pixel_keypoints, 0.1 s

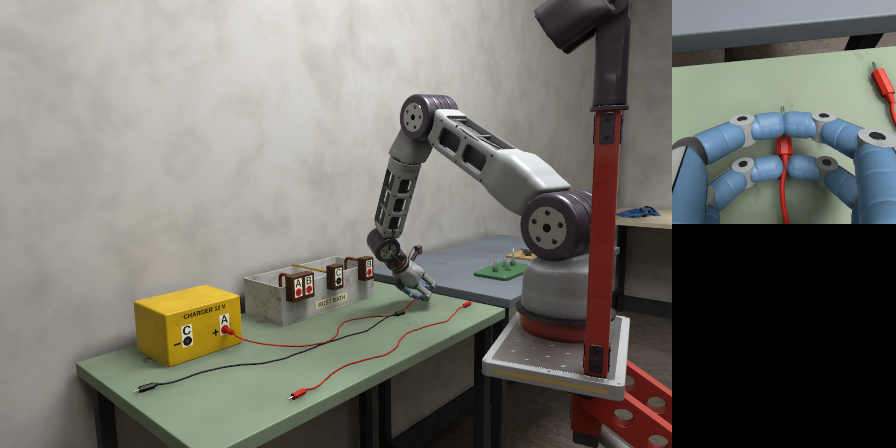R 267 211 1585, 55 62 57, 65 11 -75, 0, tips 18 -5 132, 18 5 132, -18 10 131, -18 -9 131. Base. Camera 481, -3 -99 -15

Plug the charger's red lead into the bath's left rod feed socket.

R561565476573597484578599485t500521482i500469472m500471476r500528476
